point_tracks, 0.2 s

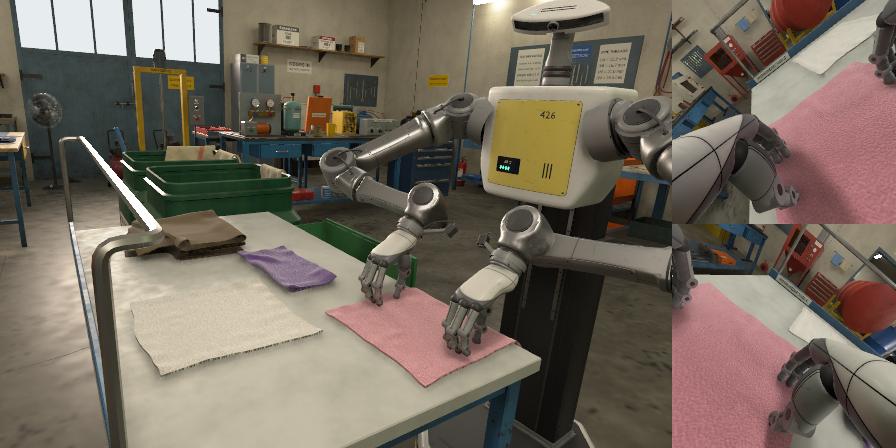R 116 162 997, -7 97 24, -82 8 -56, 43, tips 14 21 134, 25 80 136, 7 81 136, -11 80 131. L 242 215 823, -7 97 25, 82 -8 57, 42, tips 14 -22 134, 25 -80 136, 6 -80 135, -11 -80 132. Base. Camera 1236, 4 -96 -26
0: (391.8, 244.0, 0.967)
1: (396.9, 292.3, 1.014)
2: (375.7, 297.2, 0.979)
3: (0.014, 0.021, 0.134)
4: (0.025, 0.080, 0.136)
5: (0.007, 0.081, 0.136)
6: (-0.011, 0.080, 0.131)
10: (474.3, 278.2, 0.794)
11: (475.4, 334.6, 0.841)
12: (453.7, 342.3, 0.806)
13: (0.014, -0.022, 0.134)
14: (0.025, -0.080, 0.136)
15: (0.006, -0.080, 0.135)
16: (-0.011, -0.080, 0.132)
base: (0.000, 0.000, 0.000)

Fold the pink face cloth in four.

0: (391.7, 245.5, 0.968)
1: (396.7, 293.7, 1.015)
2: (375.5, 298.7, 0.979)
10: (474.3, 279.5, 0.794)
11: (475.4, 335.7, 0.841)
12: (453.7, 343.5, 0.806)
13: (0.014, -0.022, 0.135)
16: (-0.011, -0.080, 0.131)
